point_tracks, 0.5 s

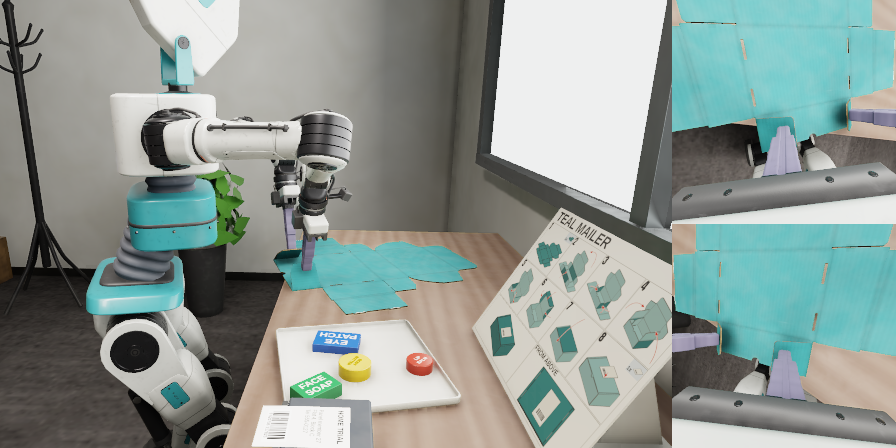R -75 104 1232, -11 84 54, 29 54 -79, 0. L -128 63 1385, 9 99 -5, 30 -7 -95, 0. Base. Camera 1249, 1 -97 -26
0: (309.6, 224.6, 1.168)
1: (304.6, 261.5, 1.240)
2: (306.5, 266.3, 1.224)
10: (286.9, 203.4, 1.390)
11: (291.2, 244.9, 1.375)
12: (289.7, 245.1, 1.394)
base: (0.000, 0.000, 0.000)

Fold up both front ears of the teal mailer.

0: (311.8, 215.6, 1.145)
1: (306.9, 254.2, 1.215)
2: (308.9, 258.9, 1.199)
10: (285.9, 193.0, 1.400)
11: (290.2, 234.2, 1.387)
12: (288.7, 234.4, 1.406)
